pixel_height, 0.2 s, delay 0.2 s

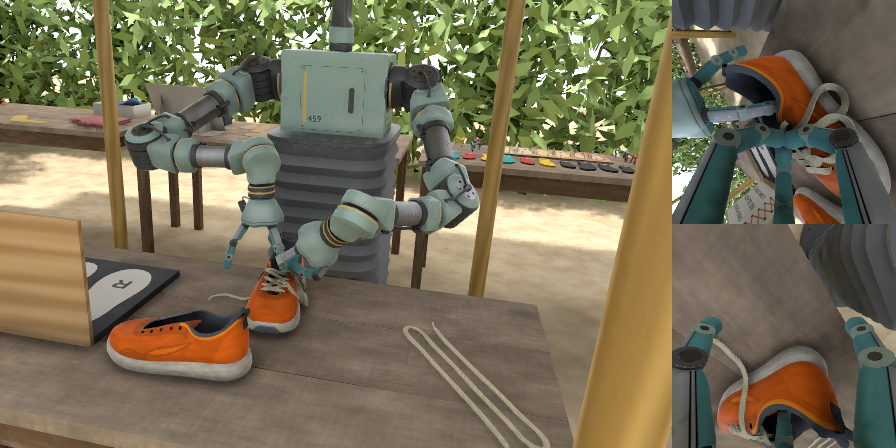R -142 487 1161, 5 100 -7, 99 -4 14, 142, tips 0 -82 146, 71 41 147, -72 41 147. L -74 447 1052, -55 66 52, 69 70 -16, 0, tips 0 7 133, 6 -3 134, -7 -5 133. Base. Camera 535, 1 32 95, 100 -5 0

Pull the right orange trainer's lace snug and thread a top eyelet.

R264260048500500500500t500500500i501499500m497498499 L289267082507507509500t500496497i492503495m507504495 B500500500
